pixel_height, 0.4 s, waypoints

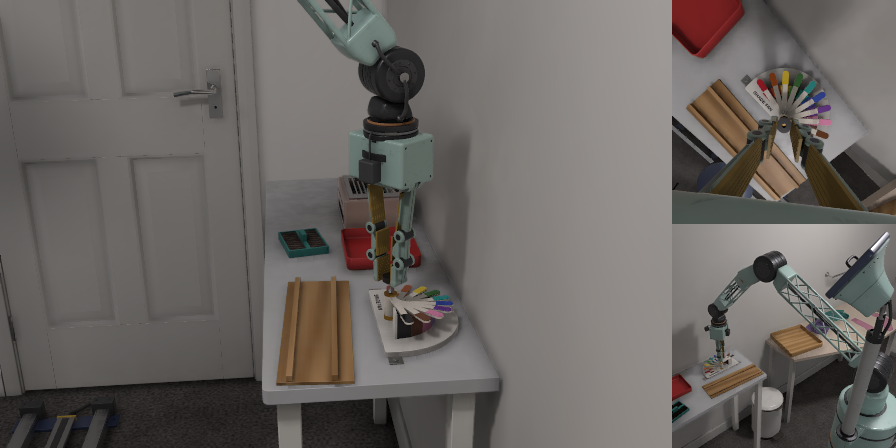R 83 542 1228, 0 100 0, 70 0 -72, 26. Base. Camera 649, -1 35 94, 100 2 0

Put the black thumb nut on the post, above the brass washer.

R389270104500500500493 B500500500
